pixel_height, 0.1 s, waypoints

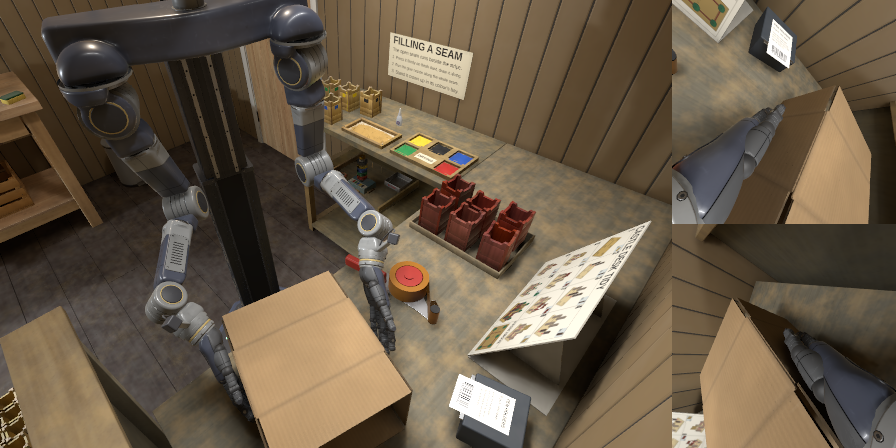R -167 720 371, 98 19 7, -7 63 -77, 29, tips 55 104 74, 26 143 97, 4 153 102, -18 145 97, -40 123 85. L 15 721 460, -66 19 -72, -65 -63 43, 28, tips 56 -104 74, 27 -144 96, 4 -150 107, -18 -145 98, -40 -122 87. Base. Camera 862, -2 67 74, 100 3 0

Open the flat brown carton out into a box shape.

R265364128467500484501t500500500i500500500m500500500r500500500l500500500 L352324129467499484499t499500500i500501501m500497496r500500500l499499498 B500500500
